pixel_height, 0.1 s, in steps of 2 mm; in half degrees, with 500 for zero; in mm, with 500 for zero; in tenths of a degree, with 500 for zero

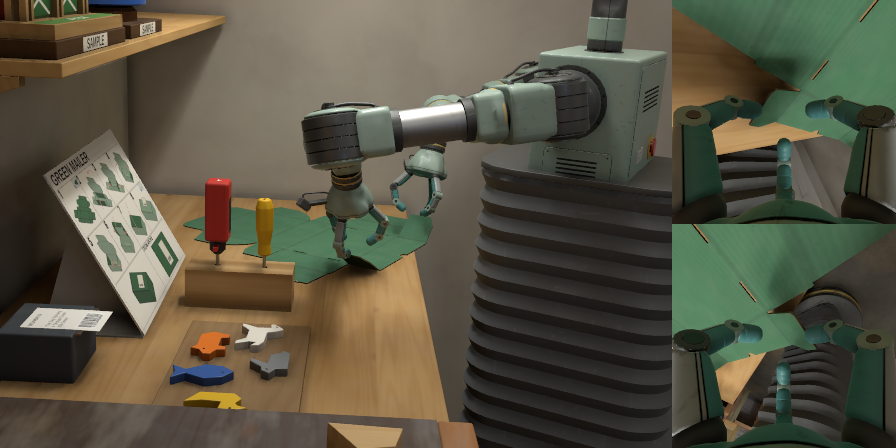R 211 521 1971, -19 94 -28, 98 17 -10, 52, tips 0 -34 135, 29 17 134, -30 17 135. L 59 523 1702, 13 94 31, -60 -17 78, 53, tips 0 34 135, 30 -17 135, -30 -17 135. Base. Camera 1438, 1 27 96, 100 -5 0

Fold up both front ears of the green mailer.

R412208466494500504494t500500500i491496498m500500500 L358235466507500497494t500500500i491505498m500500500 B500500500
